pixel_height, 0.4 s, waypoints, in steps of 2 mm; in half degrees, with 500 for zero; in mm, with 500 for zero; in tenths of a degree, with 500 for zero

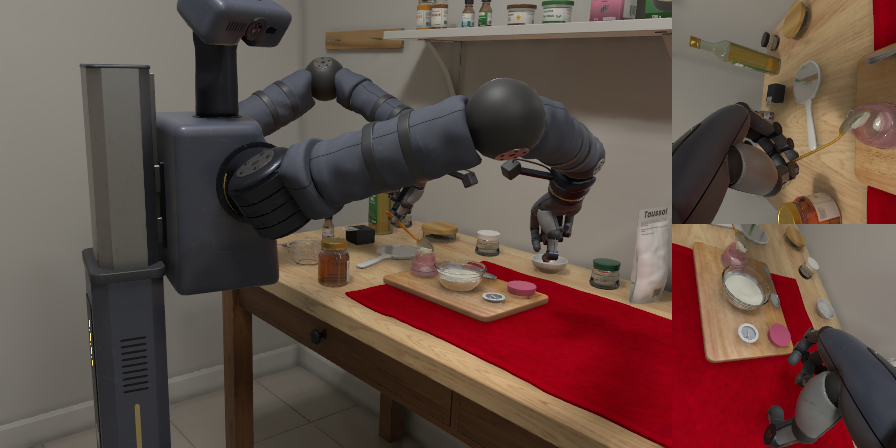R 372 323 1123, 0 100 0, 5 0 100, 34, tips 16 13 110, 15 81 110, 6 44 74, -10 40 66, -22 39 60. L 137 320 1407, -45 88 12, -20 3 -98, 0, tips 16 -38 124, 23 -49 123, 5 -49 122, -10 -40 66, -21 -39 60. Base. Camera 1230, 0 23 97, 100 -2 0

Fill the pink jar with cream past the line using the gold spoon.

R540256454500500500499t500500500i500500500m500500500r499500500l500500500 L395216455504503501501t501475489i496512494m500508496r500500499l500500500
